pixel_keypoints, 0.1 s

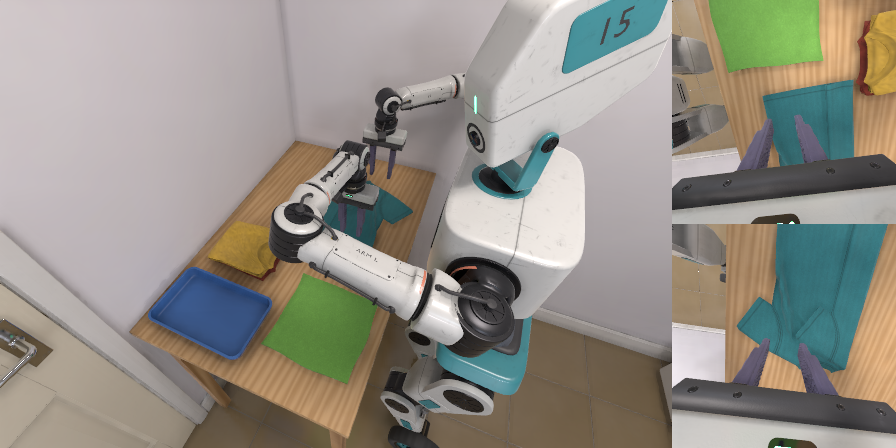R 154 -177 1145, 2 67 74, -92 -27 27, 50. L 45 14 971, 1 68 74, -92 -28 27, 38. Base. Camera 1662, -1 -68 -74

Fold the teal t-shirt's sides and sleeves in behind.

R551386507556432508540426506 L516470510508510508523517510 B500500500
